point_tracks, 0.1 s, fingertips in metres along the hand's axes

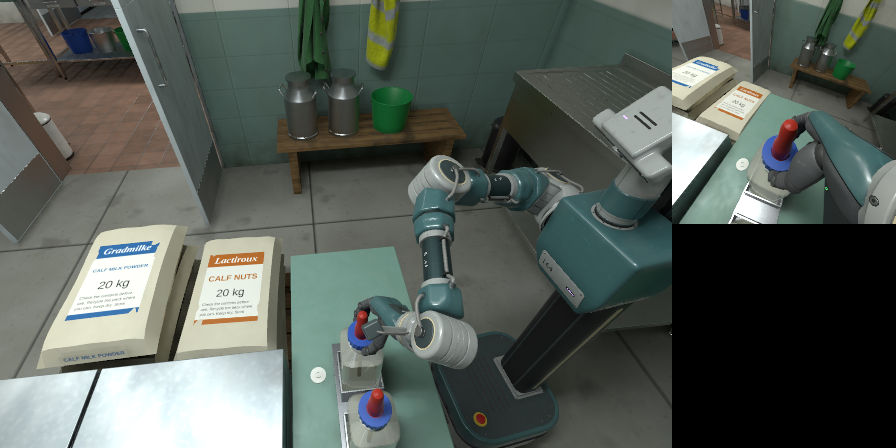R 56 222 683, -39 67 63, -11 -71 70, 51, tips 15 14 124, 23 80 125, 6 79 125, -10 42 56, -22 42 51. Camera 890, -2 -70 -71
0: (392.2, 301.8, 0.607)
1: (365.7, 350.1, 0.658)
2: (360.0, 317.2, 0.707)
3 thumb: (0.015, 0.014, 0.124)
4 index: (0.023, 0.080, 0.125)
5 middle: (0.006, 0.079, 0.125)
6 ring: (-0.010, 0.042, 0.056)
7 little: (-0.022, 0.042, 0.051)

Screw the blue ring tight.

0: (392.1, 301.6, 0.606)
1: (365.1, 346.5, 0.662)
2: (360.5, 320.5, 0.701)
3 thumb: (0.016, 0.028, 0.123)
4 index: (0.023, 0.073, 0.125)
5 middle: (0.006, 0.072, 0.124)
6 ring: (-0.011, 0.042, 0.056)
